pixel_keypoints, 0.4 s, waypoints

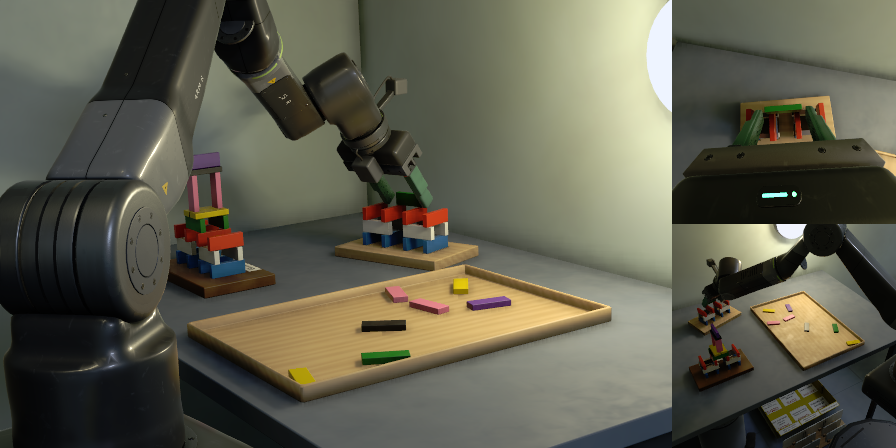R 104 -42 1649, 45 65 61, 75 10 -65, 61. Camera 1194, -5 -98 -20

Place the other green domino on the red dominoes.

R535349492547436490588440492
